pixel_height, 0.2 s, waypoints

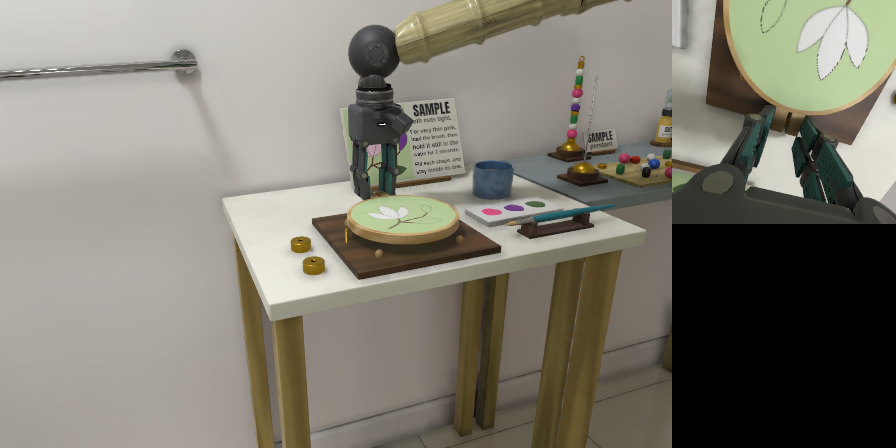R 60 294 912, 0 100 0, -94 0 -33, 35. Base. Camera 351, -1 37 93, 100 3 0

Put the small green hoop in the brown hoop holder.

R373188052500500500492 B500500500
